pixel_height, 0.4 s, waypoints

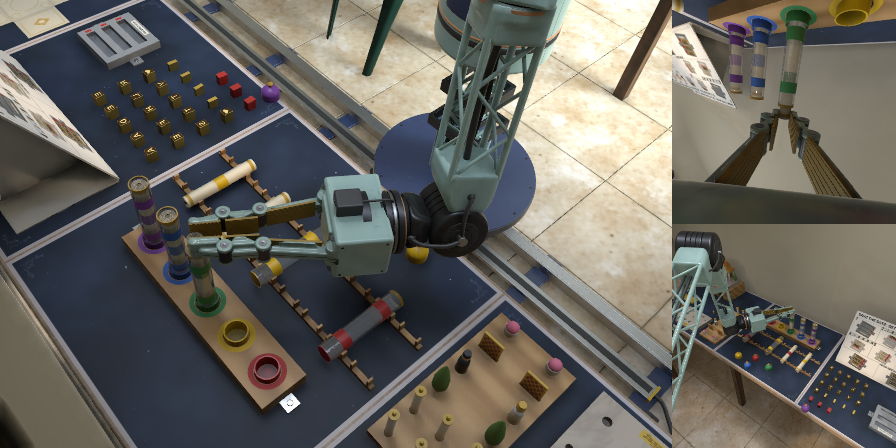R -138 706 512, -99 -1 -14, 14 -1 -99, 20. Base. Camera 896, 4 79 61, 100 -5 0

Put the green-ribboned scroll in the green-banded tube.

R207238183500499499491 B500500500
